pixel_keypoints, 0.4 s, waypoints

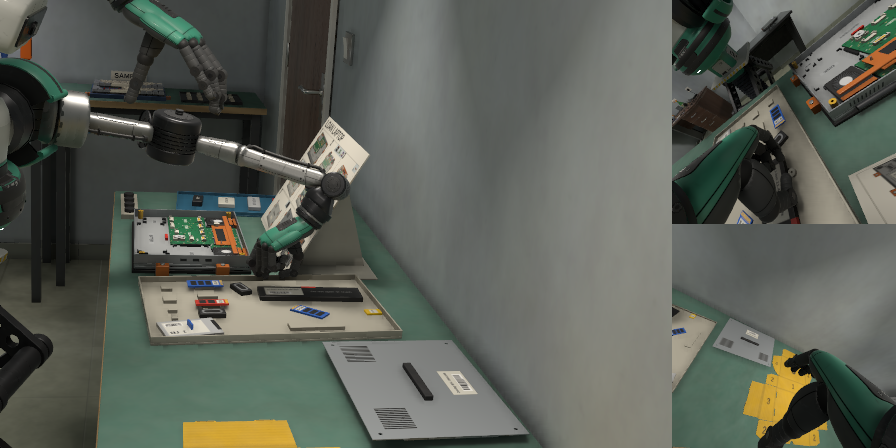R -218 -168 1307, -8 96 27, 99 10 -4, 96, tips 15 -12 123, 21 106 124, 4 106 125, -13 107 122, -28 104 102. L -121 110 1896, -8 96 27, 96 1 28, 8, tips 18 -31 107, 18 -64 108, 7 -43 74, -10 -40 66, -22 -39 60. Base. Camera 658, 8 -96 -27

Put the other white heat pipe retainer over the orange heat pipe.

R342177500 L442514504444600504430601504t500500500i500500500m500500500r500500500l500500500 B500500500
